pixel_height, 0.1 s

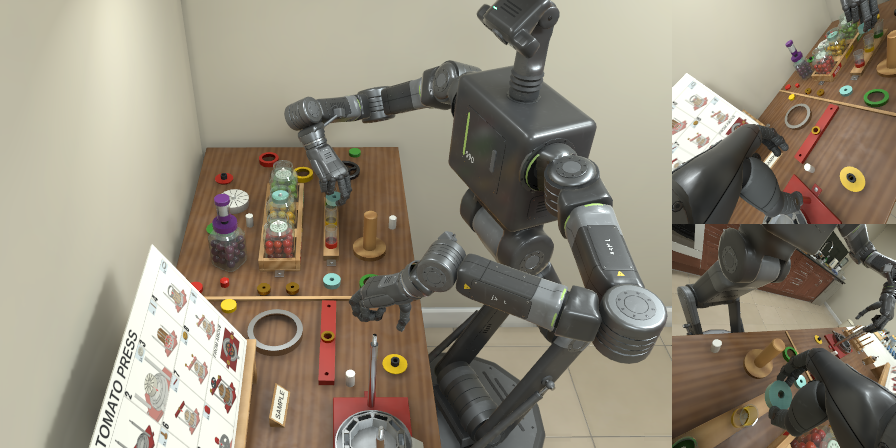R 0 1050 1413, 0 100 0, 64 0 -77, 35, tips 15 21 124, 24 71 125, 6 71 126, -10 42 56, -22 42 51. L 92 984 923, 0 100 0, 91 0 -42, 60, tips 15 -9 124, 24 -85 125, 6 -85 125, -10 -40 66, -21 -39 59. Base. Camera 1191, 0 63 78, 100 0 0

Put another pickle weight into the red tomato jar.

R315191171499511500485t501521494i499490498m500489496r500499501l500500500 L381318207500500500499t500500500i500499500m500500500r500500500l501500500 B500500500
